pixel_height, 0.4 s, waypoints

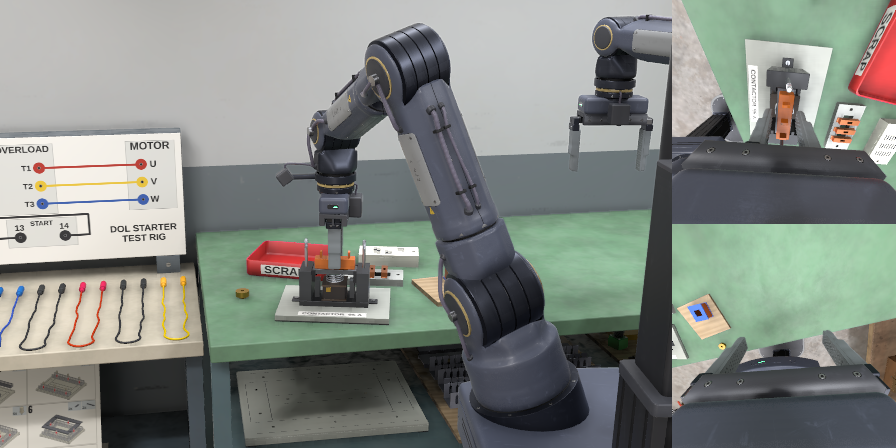R 487 339 1524, 0 100 0, 100 0 3, 110. L 1 485 1423, 0 100 0, 8 0 100, 33. Base. Camera 577, 0 29 96, 100 0 0

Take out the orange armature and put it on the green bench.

R606163238500500500500 L335258090500500500481
